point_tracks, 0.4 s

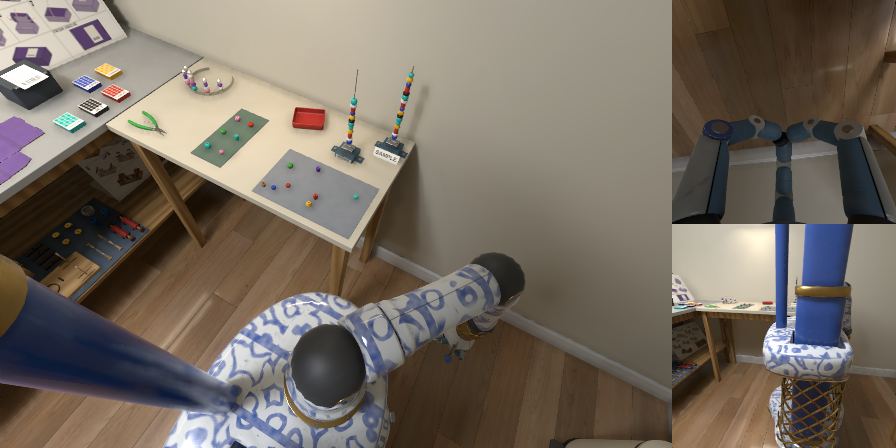R 372 395 1065, -6 55 84, -38 -79 49, 7, tips 0 -12 132, 9 7 131, -10 5 132. Base. Camera 1479, 6 -54 -84
0: (460.7, 332.4, 0.964)
1: (449.0, 345.7, 1.058)
2: (444.6, 338.0, 1.071)
3: (0.000, -0.012, 0.132)
4: (0.009, 0.007, 0.131)
5: (-0.010, 0.005, 0.132)
base: (0.000, 0.000, 0.000)

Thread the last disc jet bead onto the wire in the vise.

0: (464.8, 329.7, 0.938)
1: (451.9, 342.6, 1.034)
2: (448.5, 336.7, 1.043)
3: (0.000, -0.010, 0.131)
4: (0.008, 0.006, 0.131)
5: (-0.005, 0.003, 0.128)
